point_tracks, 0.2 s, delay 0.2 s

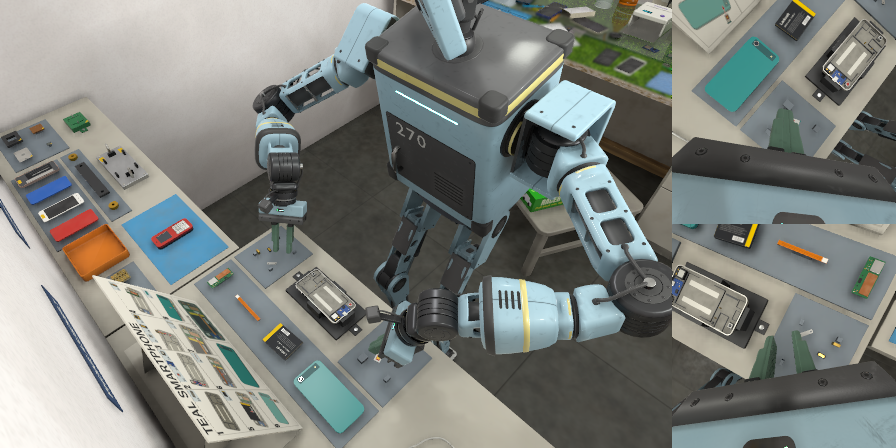R -135 59 1191, -5 94 34, -99 -10 14, 23. L 82 252 960, -44 47 77, 33 -71 62, 0. Base. Camera 1845, -4 -66 -75
0: (282.1, 201.0, 1.151)
1: (289.9, 247.1, 1.188)
2: (273.5, 245.3, 1.194)
10: (407.7, 329.0, 0.868)
11: (376.3, 342.2, 0.966)
12: (373.5, 350.7, 0.954)
base: (0.000, 0.000, 0.000)

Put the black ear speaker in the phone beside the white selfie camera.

0: (280.0, 196.9, 1.161)
1: (280.3, 243.1, 1.198)
2: (266.1, 237.7, 1.212)
10: (407.7, 329.1, 0.868)
11: (376.3, 342.2, 0.967)
12: (373.5, 350.7, 0.954)
